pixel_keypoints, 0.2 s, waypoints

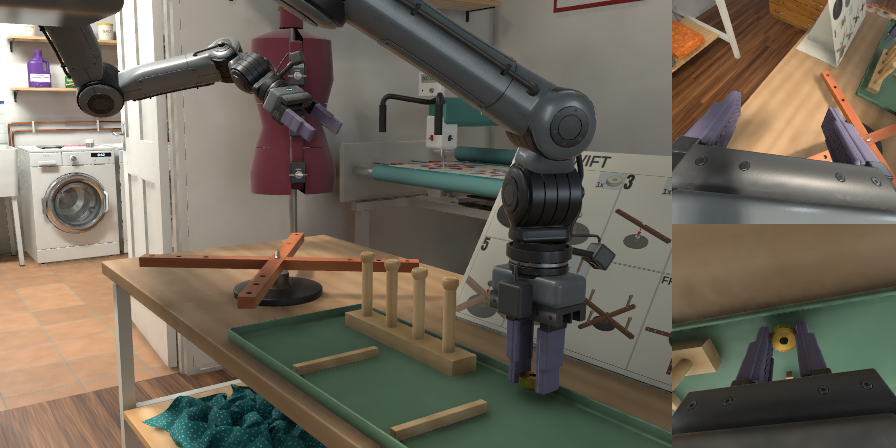R 224 172 773, 1 99 17, 55 13 -82, 29. L -29 -195 1399, 73 62 -29, -52 24 -82, 94. Base. Camera 331, 0 -99 -17

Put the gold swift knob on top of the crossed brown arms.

R694523501682674486697680518 L444309500 B500500500
